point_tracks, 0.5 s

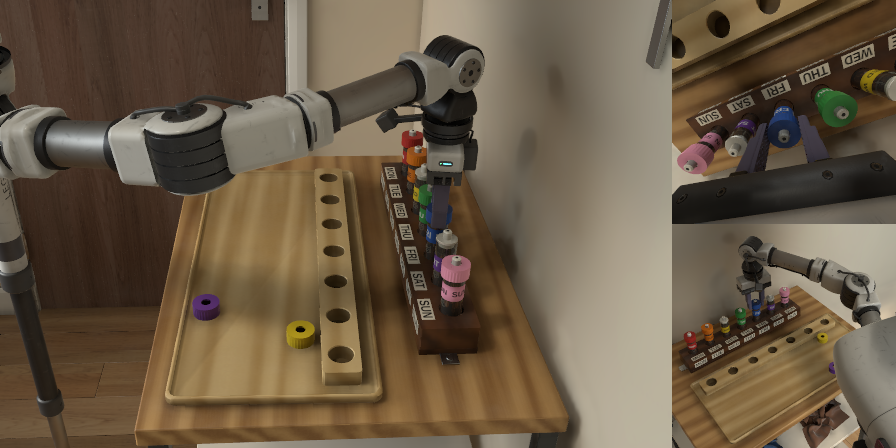R 150 -18 1129, -1 85 52, 10 -52 85, 37. Base. Camera 696, 2 -85 -53
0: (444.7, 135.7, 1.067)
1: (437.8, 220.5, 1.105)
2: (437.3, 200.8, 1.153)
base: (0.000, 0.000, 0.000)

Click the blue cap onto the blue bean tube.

0: (444.0, 140.2, 1.070)
1: (437.1, 227.2, 1.102)
2: (436.5, 202.6, 1.163)
